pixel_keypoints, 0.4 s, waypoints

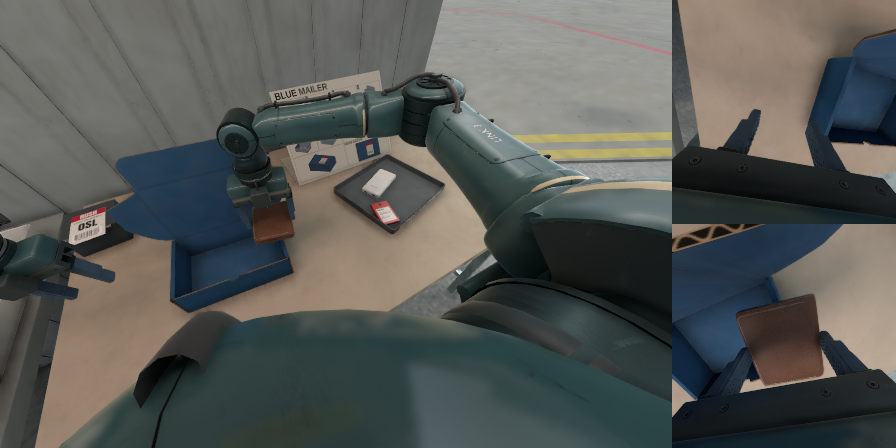R -153 -14 525, 2 65 76, 96 -22 17, 88. L -465 113 419, 15 50 85, 90 -43 10, 60. Base. Head -28 50. Camera 532, 0 -64 -77

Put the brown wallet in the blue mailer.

R390458528387524515429504530 L161554500274574500231603500 B500500500 E500500
